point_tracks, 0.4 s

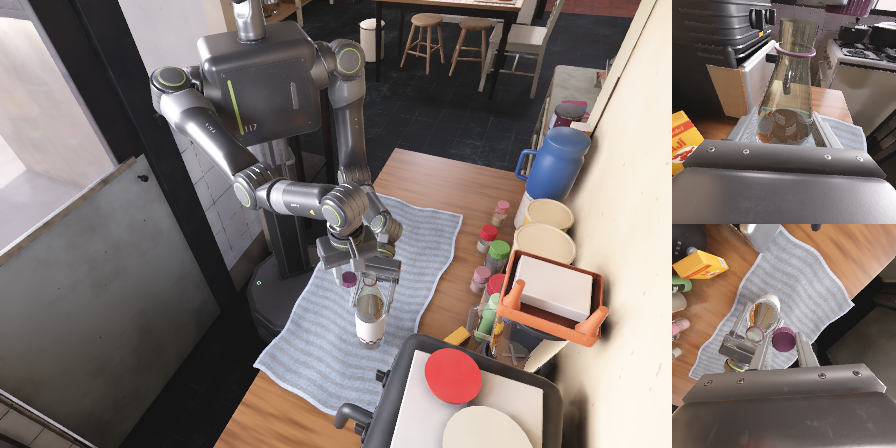R 27 113 835, 6 70 71, -95 26 -18, 32. L 80 194 930, -24 87 -43, -96 -16 23, 72. Camera 971, -6 -70 -71
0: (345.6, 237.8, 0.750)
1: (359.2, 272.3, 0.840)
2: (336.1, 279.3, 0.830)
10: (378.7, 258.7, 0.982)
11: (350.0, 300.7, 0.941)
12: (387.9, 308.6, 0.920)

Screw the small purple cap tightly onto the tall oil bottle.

0: (361.8, 230.4, 0.761)
1: (367.0, 267.2, 0.849)
2: (357.7, 270.0, 0.845)
10: (374.5, 262.5, 0.982)
11: (346.0, 304.4, 0.942)
12: (380.6, 312.5, 0.921)
